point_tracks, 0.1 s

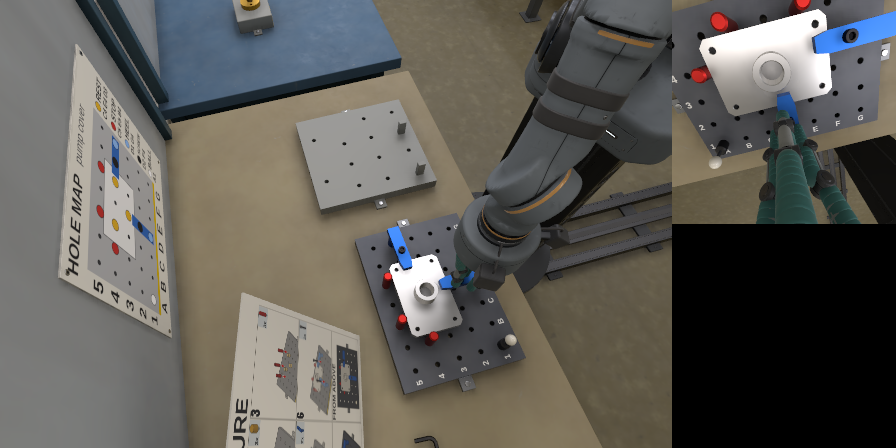R 224 96 690, 4 47 88, -69 -62 37, 15. Base. Camera 1606, -4 -47 -88
0: (484.0, 249.5, 0.585)
1: (472.5, 285.1, 0.684)
2: (456.0, 271.4, 0.697)
base: (0.000, 0.000, 0.000)

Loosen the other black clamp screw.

0: (484.9, 248.1, 0.586)
1: (470.7, 279.3, 0.689)
2: (459.5, 274.6, 0.694)
